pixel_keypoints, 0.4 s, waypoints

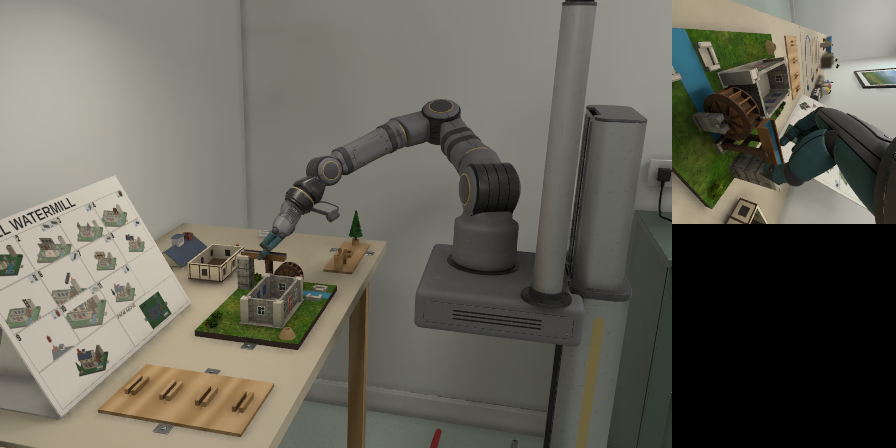R -149 60 1375, -58 73 35, -23 27 -94, 19, tips 12 17 104, 12 61 106, 6 36 61. Base. Camera 566, 1 -95 -30

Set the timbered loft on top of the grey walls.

R462459499433517501426527497t500500500i500500500m500500501 B500500500
